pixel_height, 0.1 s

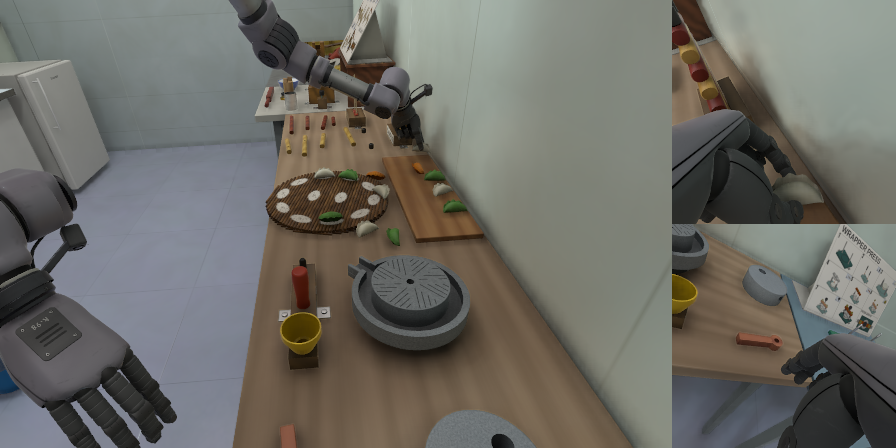R -250 375 241, 0 100 0, 88 0 -47, 96, tips 15 -12 123, 26 105 124, 5 106 125, -16 106 122, -40 102 103. L 239 433 1090, 36 90 -23, -11 -20 -97, 7, tips 15 -31 124, 22 -62 125, 5 -44 69, -11 -41 61, -27 -39 55. Base. Camera 483, -2 54 84, 100 4 0

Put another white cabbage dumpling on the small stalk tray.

R121398108 L416142066500518500493t501495499i500505499m500500500r500500500l500500500
